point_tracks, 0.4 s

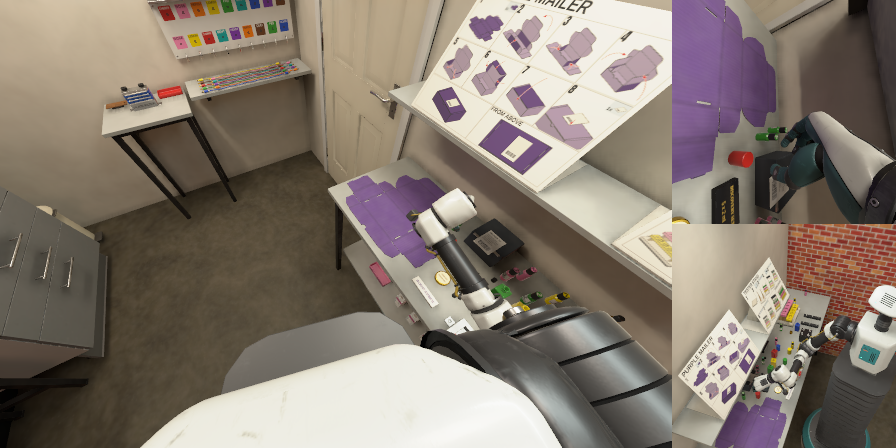R 376 -6 701, 50 57 65, 21 -81 55, 17, tips 15 24 125, 15 70 125, 7 43 74, -10 40 66, -22 39 60. Base. Head -14 55. Camera 711, 0 -57 -82
0: (448.7, 196.0, 0.623)
1: (455.6, 225.9, 0.691)
2: (454.5, 216.3, 0.711)
3: (0.015, 0.024, 0.125)
4: (0.015, 0.070, 0.125)
5: (0.007, 0.043, 0.074)
6: (-0.010, 0.040, 0.066)
7: (-0.022, 0.039, 0.060)
base: (0.000, 0.000, 0.000)
head: (-0.245, 0.961)

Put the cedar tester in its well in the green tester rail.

0: (456.0, 185.3, 0.676)
1: (461.6, 215.7, 0.739)
2: (464.0, 207.1, 0.755)
3: (0.015, 0.024, 0.124)
4: (0.015, 0.070, 0.126)
7: (-0.021, 0.039, 0.060)
